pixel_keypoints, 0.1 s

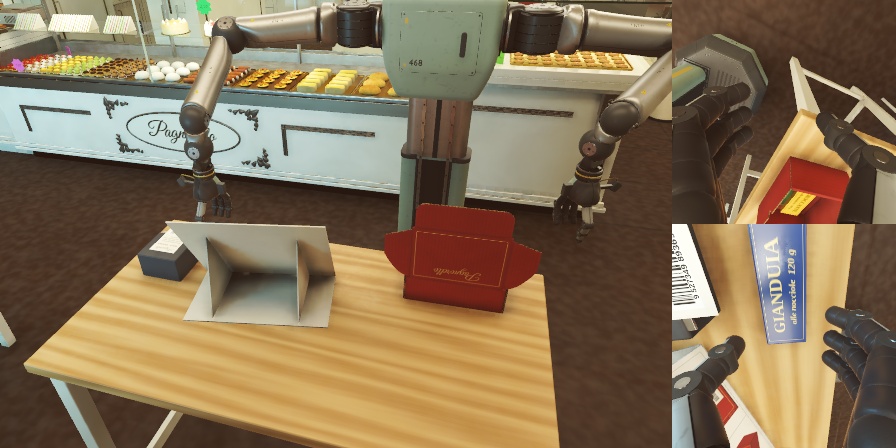R -360 -11 1414, 2 83 56, 30 -54 78, 73, tips 0 -46 145, 23 45 147, 0 44 146, -23 44 146. L 620 9 1260, 2 84 55, 6 55 -84, 59, tips 0 40 145, 23 -38 146, 0 -38 147, -23 -37 147. Base. Camera 1642, -3 -83 -55

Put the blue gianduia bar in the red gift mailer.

R372455515371521511387494516t500500500i500500500m500500500r500500500 L745444500742517497726490503t500500500i500501500m500500500r500500500 B500500500
